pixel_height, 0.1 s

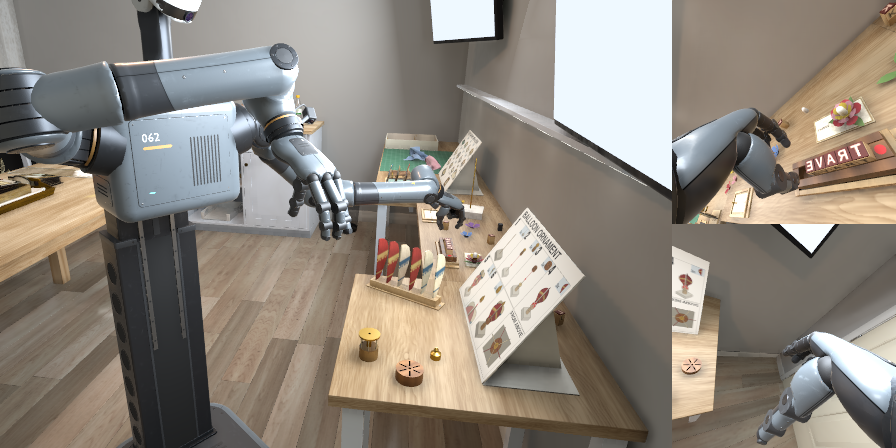R -27 250 718, 0 100 0, 69 0 -72, 96, tips 17 -13 122, 29 106 123, 6 107 125, -18 107 121. L 399 529 1485, 5 95 31, -97 13 -21, 23, tips 17 -19 123, 26 -73 125, 6 -43 74, -13 -40 66. Base. Camera 632, 1 34 94, 100 -2 0

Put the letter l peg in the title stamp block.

R315218383 L449219122500500500499t500500500i500500500m500500500r500500500 B500500500
